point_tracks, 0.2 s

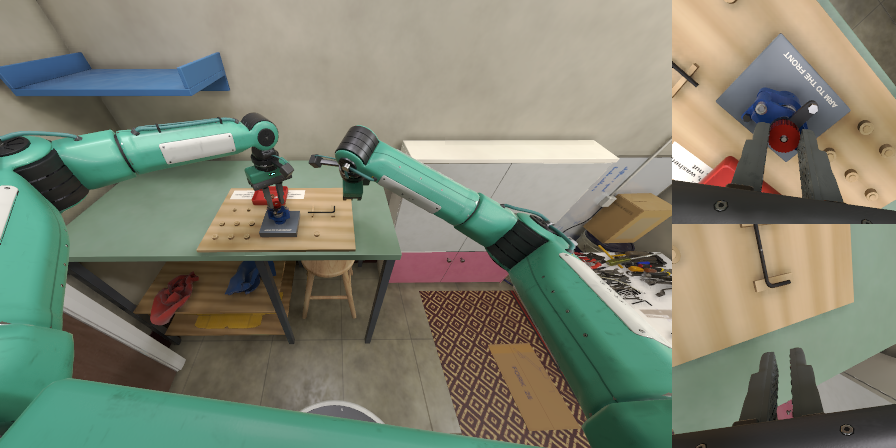R 39 -91 656, -1 29 96, -1 -96 29, 11. L -181 -68 672, 0 72 70, -81 41 -42, 24. Camera 536, 0 -72 -70
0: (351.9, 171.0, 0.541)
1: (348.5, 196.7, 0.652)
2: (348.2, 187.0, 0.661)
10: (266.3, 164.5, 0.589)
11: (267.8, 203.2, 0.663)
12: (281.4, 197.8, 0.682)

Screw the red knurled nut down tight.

0: (351.9, 171.1, 0.541)
1: (348.5, 196.8, 0.652)
2: (348.2, 187.0, 0.661)
10: (266.4, 164.6, 0.589)
11: (268.3, 200.8, 0.672)
12: (281.3, 200.2, 0.674)
